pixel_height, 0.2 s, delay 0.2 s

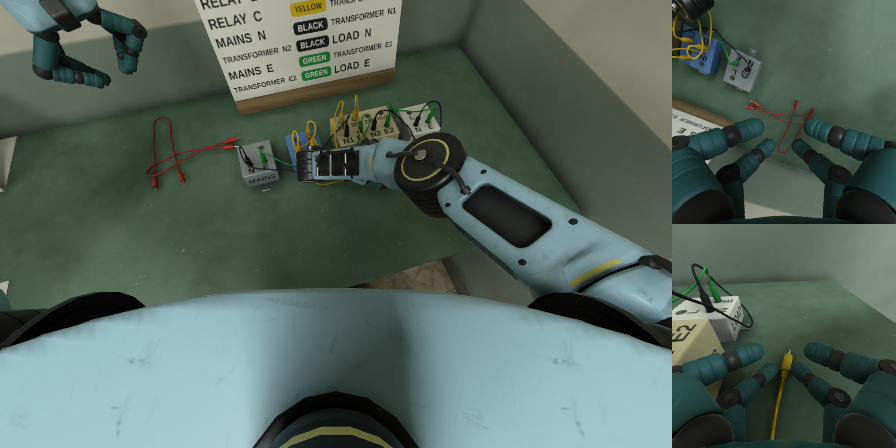R 150 547 382, 94 29 20, 21 0 -98, 33, tips 19 -24 109, 19 24 109, -19 15 131, -19 -16 131. L -328 268 349, 0 100 0, -74 0 -67, 32, tips 19 24 109, 19 -24 109, -19 -17 131, -19 17 131. Base. Head 0 68. Camera 593, 0 93 38, 100 0 0

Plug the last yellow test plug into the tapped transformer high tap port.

R393170025500500500500i500500500r500500500 L116076325500500500499t500500500i500500500m500501500r500499500 B500500500 E500500
